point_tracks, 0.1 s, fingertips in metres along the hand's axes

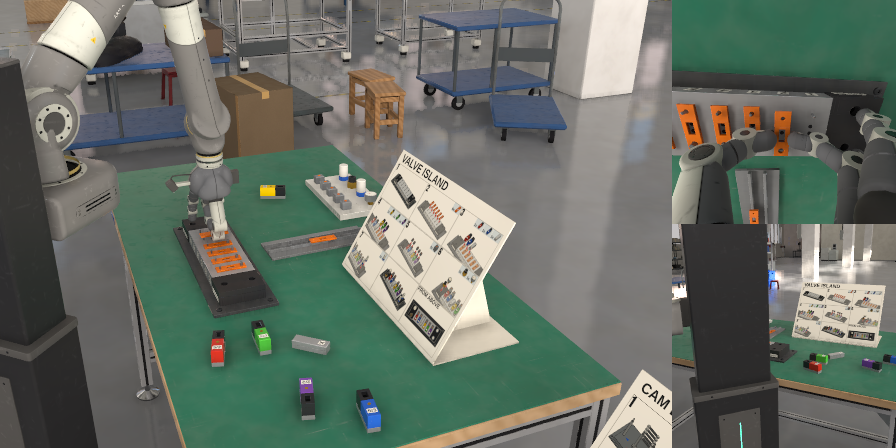R -289 19 1734, -2 89 46, -37 -44 82, 12, tips 0 -21 158, 30 101 173, 0 15 160, -30 106 171. Base. Camera 809, 0 -91 -42
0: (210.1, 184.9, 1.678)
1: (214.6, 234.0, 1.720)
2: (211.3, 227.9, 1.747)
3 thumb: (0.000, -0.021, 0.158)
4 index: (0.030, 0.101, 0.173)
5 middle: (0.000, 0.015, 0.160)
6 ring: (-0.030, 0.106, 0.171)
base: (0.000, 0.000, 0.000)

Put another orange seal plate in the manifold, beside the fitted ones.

0: (210.1, 186.2, 1.679)
1: (214.4, 235.0, 1.723)
2: (211.4, 229.3, 1.747)
3 thumb: (0.000, -0.021, 0.157)
5 middle: (0.000, 0.014, 0.160)
6 ring: (-0.030, 0.108, 0.171)
